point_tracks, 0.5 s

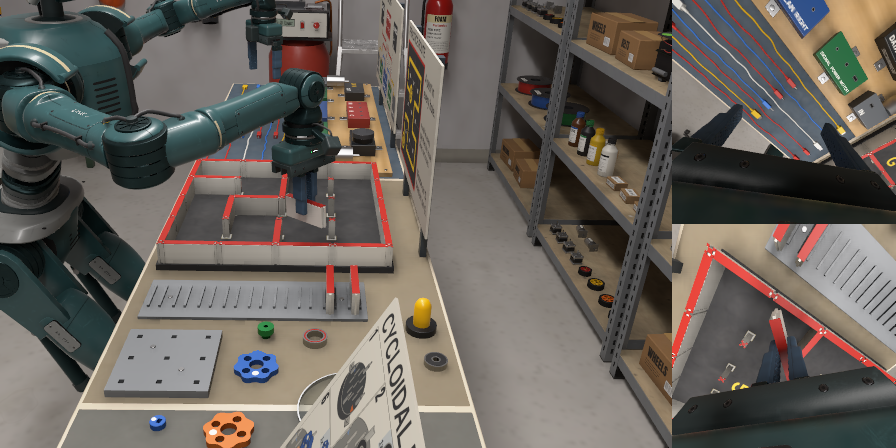R -54 -32 1163, 1 91 42, -66 32 -68, 11. L -187 -406 1724, -3 89 45, 59 38 -71, 110. Base. Camera 1448, 3 -89 -45
0: (302.5, 139.5, 1.112)
1: (310.7, 202.0, 1.173)
2: (298.6, 207.3, 1.152)
10: (262.7, 21.2, 1.670)
11: (276.7, 73.6, 1.678)
12: (251.3, 63.3, 1.771)
base: (0.000, 0.000, 0.000)

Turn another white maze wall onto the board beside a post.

0: (300.4, 127.3, 1.171)
1: (306.5, 187.5, 1.231)
2: (302.2, 191.5, 1.214)
10: (262.7, 21.2, 1.670)
11: (276.7, 73.7, 1.678)
12: (251.4, 63.3, 1.771)
